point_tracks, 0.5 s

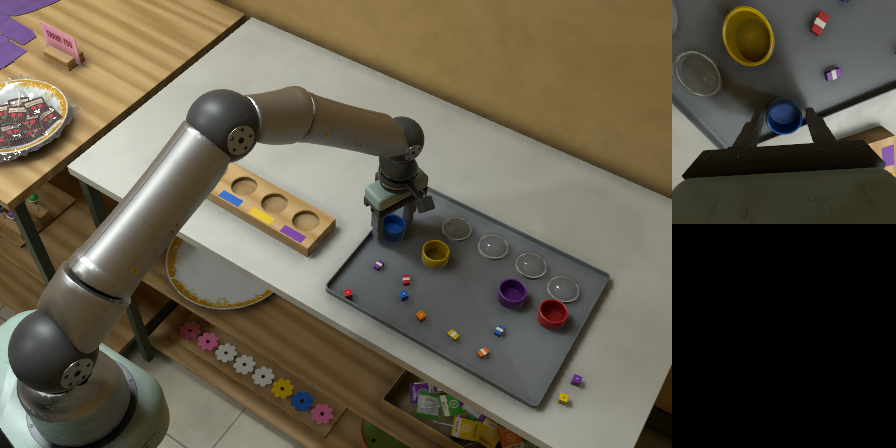R 108 1 1492, -1 64 77, -82 43 -36, 61. Base. Camera 1181, 1 -64 -77
0: (396.2, 180.4, 1.399)
1: (408.9, 214.1, 1.507)
2: (374.7, 232.8, 1.477)
base: (0.000, 0.000, 0.000)

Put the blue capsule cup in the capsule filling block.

0: (396.2, 180.4, 1.399)
1: (404.6, 216.5, 1.503)
2: (379.2, 230.3, 1.481)
